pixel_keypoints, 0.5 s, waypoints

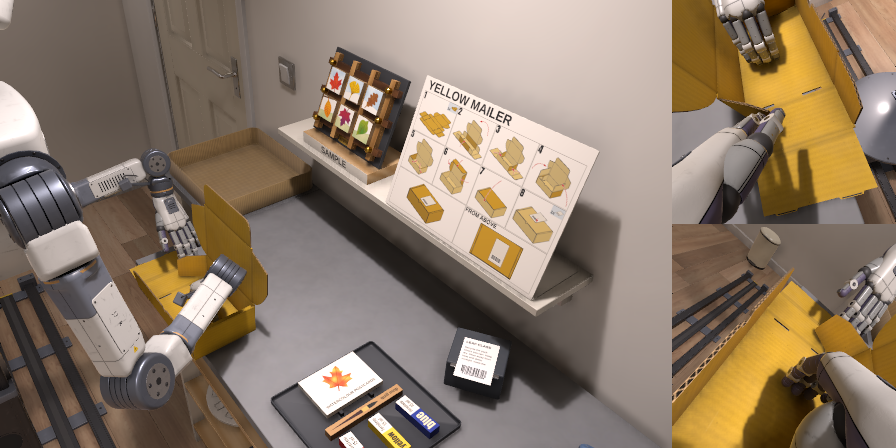R -310 223 1523, 1 80 60, -60 -47 64, 80, tips 15 -1 124, 21 95 125, 4 93 126, -13 95 121, -28 95 107. L -469 51 1697, -35 72 59, -71 -62 33, 29, tips 55 -104 74, 26 -143 97, 4 -153 102, -17 -145 98, -40 -123 85. Base. Camera 1899, -1 -81 -58

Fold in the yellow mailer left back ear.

R366586506382659505364627503t498506500i500500501m498509500r500500500l500501500 L324506456306543458325561466t500500500i502500500m500500500r500501500l500499499 B500500500
